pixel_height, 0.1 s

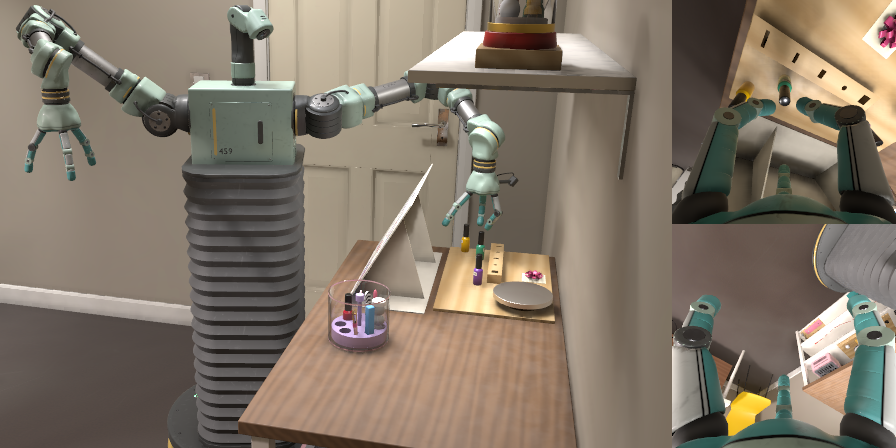R -629 401 1629, 0 100 0, 100 0 0, 142, tips 0 -82 147, 71 41 147, -71 41 147. L 401 614 1881, -1 100 0, 70 1 -71, 82, tips 0 25 146, 17 -10 147, -89 -51 135. Base. Camera 730, 0 31 95, 100 -1 0

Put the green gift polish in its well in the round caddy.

R063166329500500500500 L479223114500500500500i500500500m500500500 B500500500
